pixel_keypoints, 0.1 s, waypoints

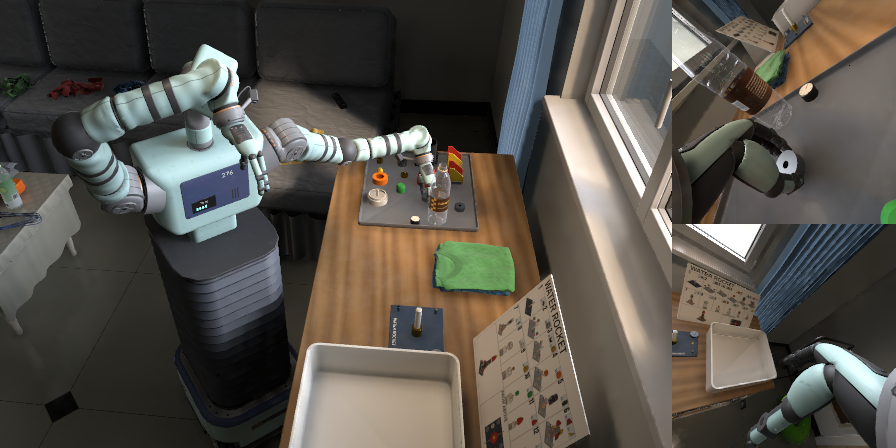R -170 -97 1186, 2 77 63, 54 52 -66, 81, tips 13 -10 103, 18 89 104, 3 90 105. L 316 -98 2023, 2 77 63, -40 -58 71, 27, tips 13 -20 104, 18 -59 105, 3 -61 105. Base. Camera 1242, -2 -77 -63

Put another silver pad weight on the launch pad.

R410352500406412500427446500 L581405475576445474581453478t501484496i499510498m501506498 B500500500
